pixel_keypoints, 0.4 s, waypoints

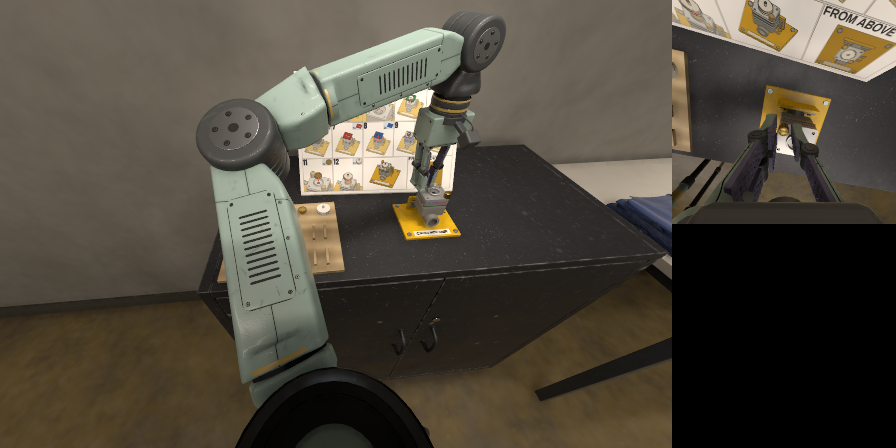R 195 -97 538, -1 71 71, 95 -20 22, 17. Camera 422, 0 -71 -71

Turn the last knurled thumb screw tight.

R604352500584434503592432496
